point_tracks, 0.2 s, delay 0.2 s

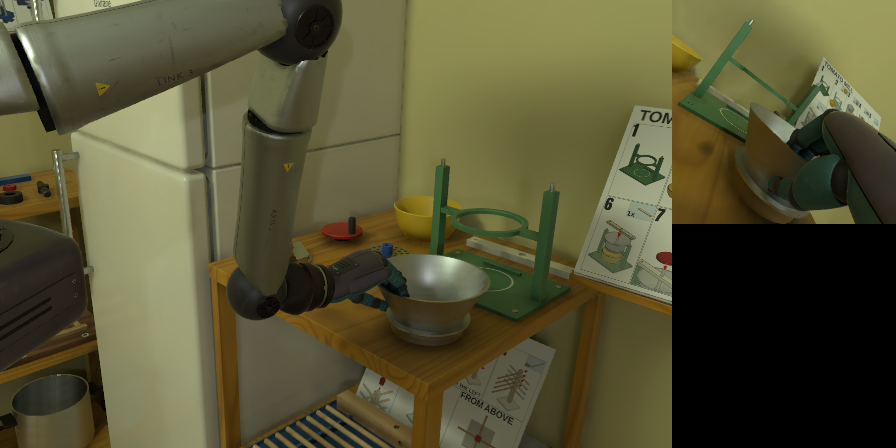R 74 114 953, 54 58 60, 63 -76 17, 2, tips 15 39 125, 21 59 126, 4 53 126, -13 52 122, -28 57 110. Base. Camera 483, 1 -94 -33
0: (341.5, 254.3, 0.881)
1: (379.5, 303.7, 0.951)
2: (388.3, 292.4, 0.955)
3: (0.015, 0.039, 0.125)
4: (0.021, 0.059, 0.126)
5: (0.004, 0.053, 0.126)
6: (-0.013, 0.052, 0.122)
7: (-0.028, 0.057, 0.110)
base: (0.000, 0.000, 0.000)

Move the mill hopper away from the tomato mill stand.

0: (341.7, 235.6, 0.872)
1: (380.6, 286.2, 0.942)
2: (388.8, 275.9, 0.946)
3: (0.020, 0.077, 0.104)
4: (0.020, 0.036, 0.116)
5: (0.004, 0.045, 0.121)
6: (-0.012, 0.045, 0.119)
7: (-0.027, 0.054, 0.109)
